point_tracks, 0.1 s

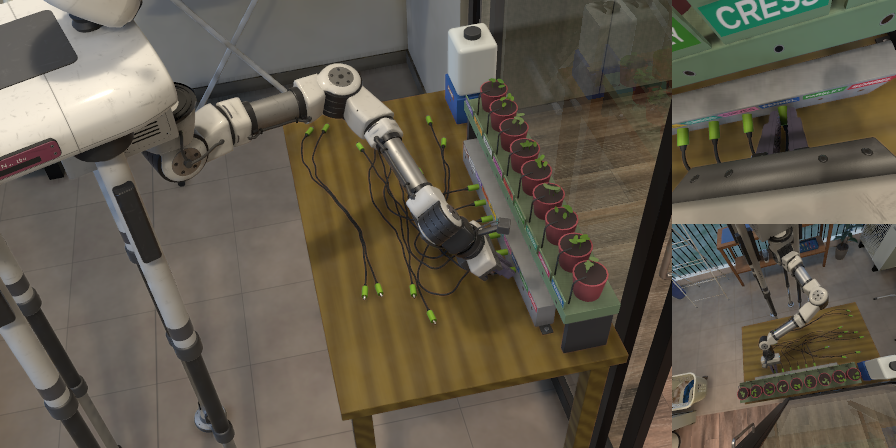R 350 92 1670, 69 42 59, 17 70 -69, 11. Base. Camera 1335, -10 -69 -72
0: (470.9, 244.3, 1.599)
1: (502.9, 262.4, 1.681)
2: (507.6, 273.6, 1.659)
base: (0.000, 0.000, 0.000)

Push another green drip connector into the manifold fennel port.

0: (470.1, 244.4, 1.600)
1: (503.3, 264.1, 1.677)
2: (506.4, 271.4, 1.663)
